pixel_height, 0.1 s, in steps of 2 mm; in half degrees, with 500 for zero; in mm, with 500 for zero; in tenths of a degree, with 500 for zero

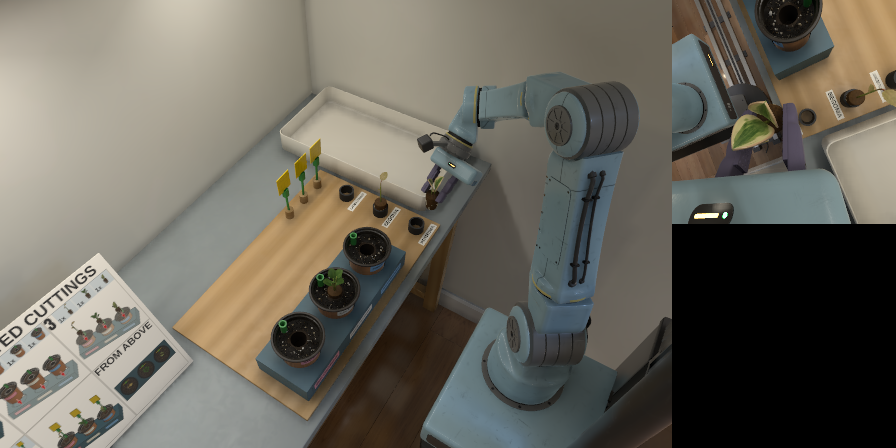R 169 811 741, -50 74 -45, -67 -1 74, 29. Base. Camera 1797, -3 78 62, 100 4 0

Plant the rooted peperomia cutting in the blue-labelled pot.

R430189503500469501495
